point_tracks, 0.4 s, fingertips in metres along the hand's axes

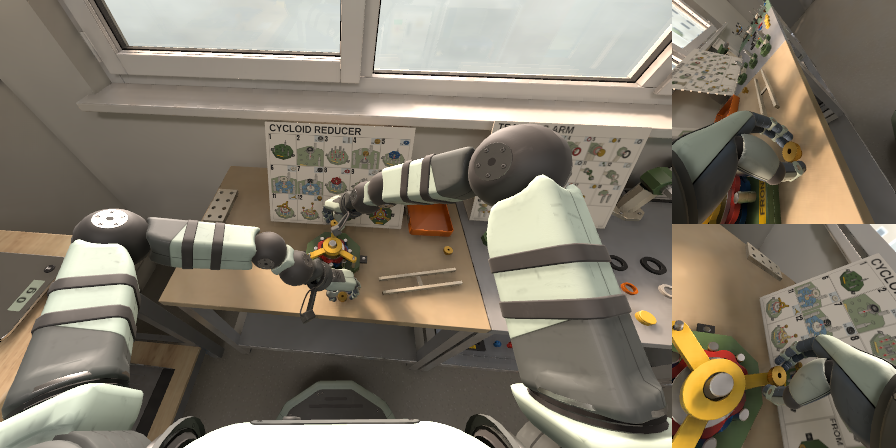R -4 -1 721, -1 62 79, -62 -62 48, 30, tips 12 18 104, 20 60 106, 6 61 105, -8 33 56. L 17 186 650, 0 62 78, -96 21 -16, 31, tips 13 -17 104, 20 -61 106, 5 -61 105, -8 -34 55. Base. Head 0 52. Camera 645, 0 -62 -79
0: (333.6, 192.6, 0.626)
1: (339.0, 228.0, 0.709)
2: (328.2, 217.2, 0.733)
3 thumb: (0.012, 0.018, 0.104)
4 index: (0.020, 0.060, 0.106)
5 middle: (0.006, 0.061, 0.105)
6 ring: (-0.008, 0.033, 0.056)
10: (342.7, 273.8, 0.556)
11: (332.0, 297.9, 0.646)
12: (351.1, 292.8, 0.654)
13 thumb: (0.013, -0.017, 0.104)
14 index: (0.020, -0.061, 0.106)
15 middle: (0.005, -0.061, 0.105)
16 ring: (-0.008, -0.034, 0.055)
base: (0.000, 0.000, 0.000)
head: (-0.007, 0.901)

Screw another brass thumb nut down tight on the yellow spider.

0: (339.2, 187.9, 0.610)
1: (344.2, 224.7, 0.692)
2: (332.8, 213.8, 0.716)
4 index: (0.020, 0.061, 0.106)
5 middle: (0.006, 0.060, 0.105)
6 ring: (-0.008, 0.033, 0.055)
10: (342.7, 273.7, 0.556)
11: (334.0, 297.3, 0.647)
12: (349.0, 293.3, 0.653)
13 thumb: (0.013, -0.022, 0.104)
14 index: (0.020, -0.055, 0.106)
15 middle: (0.005, -0.056, 0.105)
